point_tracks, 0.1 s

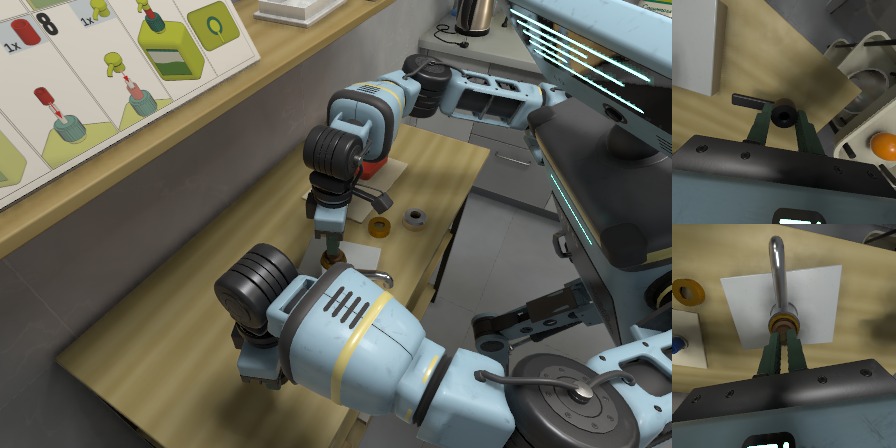R -5 39 742, 0 70 71, -13 70 -70, 10. L -87 213 587, 0 70 71, -14 70 -70, 33. Base. Camera 698, 0 -70 -71
0: (332.3, 195.6, 0.657)
1: (333.5, 238.1, 0.752)
2: (331.3, 249.9, 0.732)
10: (266.3, 325.2, 0.501)
11: (271.5, 385.1, 0.568)
12: (280.1, 350.9, 0.605)
base: (0.000, 0.000, 0.000)

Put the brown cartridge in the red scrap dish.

0: (332.4, 192.4, 0.652)
1: (333.1, 237.5, 0.744)
2: (331.6, 245.4, 0.730)
10: (266.3, 325.0, 0.501)
11: (274.3, 373.8, 0.580)
12: (277.6, 360.9, 0.594)
